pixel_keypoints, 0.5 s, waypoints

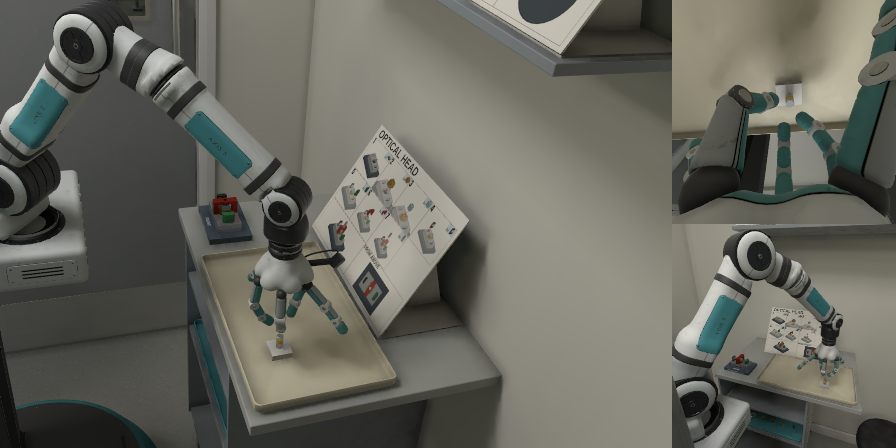R -100 173 1352, -7 84 54, -62 38 -69, 31, tips 0 -24 147, 113 -36 129, 14 19 146, -14 19 146, -112 -36 129. Base. Camera 1808, 10 -84 -53

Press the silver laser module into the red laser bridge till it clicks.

R451574500455642498439659501t500499500i500500500m500500500r500500500l500499500 B500500500
